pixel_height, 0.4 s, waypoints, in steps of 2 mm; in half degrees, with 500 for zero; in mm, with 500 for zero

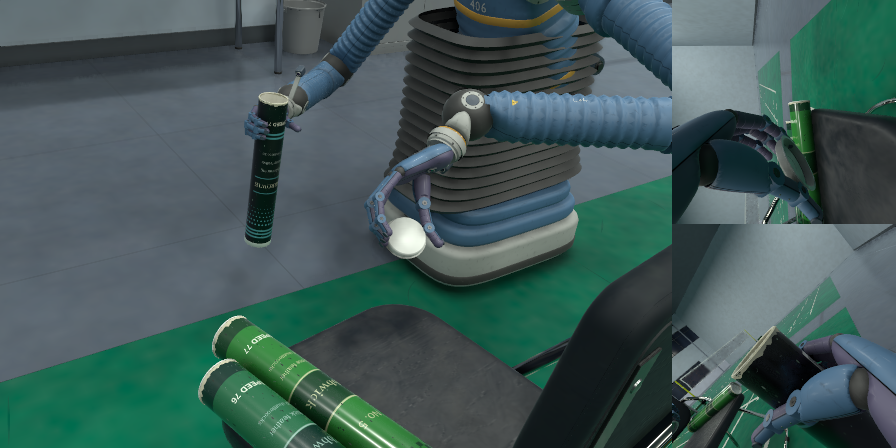R -87 582 1436, 38 -1 -92, -92 -4 -38, 61, tips 10 6 145, 22 84 141, 7 80 142, -10 85 138. L 160 532 889, 6 70 -72, 98 11 19, 75, tips 16 -2 143, 27 -89 144, 6 -95 142, -10 -96 138. Camera 1080, 3 50 86, 100 -7 0

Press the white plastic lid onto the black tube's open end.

R282125250499500495485t502518501i499483498m500496499r500496499 L386189290547492507485t500496500i500508500m500500500r500500500
